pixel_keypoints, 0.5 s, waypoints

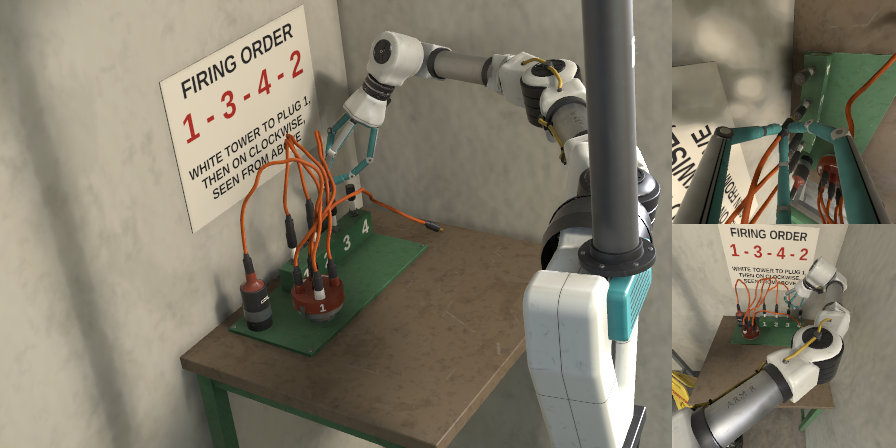R -14 -96 2127, -44 78 44, 45 62 -65, 10, tips 0 -11 198, 11 6 199, -10 5 200. Base. Camera 1125, -13 -87 -48

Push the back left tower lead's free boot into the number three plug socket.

R518356503491427499495435502t500508497i488496496m514490494 B500500500
